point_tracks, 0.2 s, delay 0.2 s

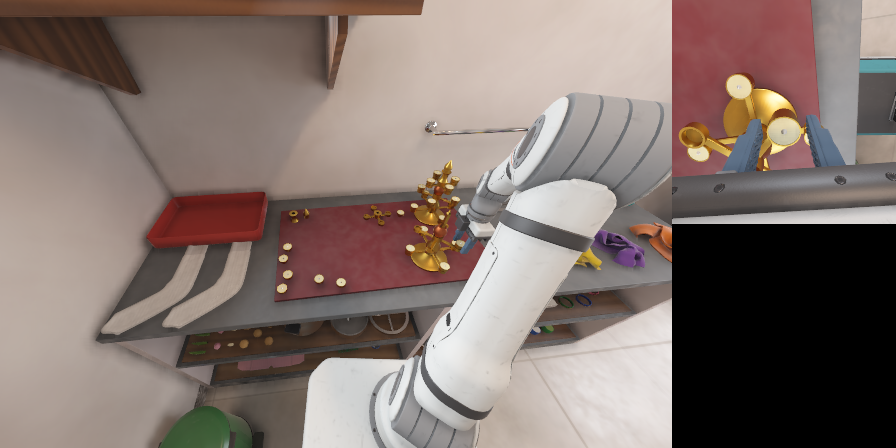R 402 64 720, 0 71 70, 5 70 -71, 43. Base. Camera 691, 0 -71 -70
0: (476.7, 215.4, 0.635)
1: (455.8, 235.5, 0.742)
2: (464.6, 250.6, 0.697)
base: (0.000, 0.000, 0.000)

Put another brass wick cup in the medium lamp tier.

0: (479.2, 210.1, 0.620)
1: (457.6, 231.5, 0.727)
2: (466.8, 246.6, 0.682)
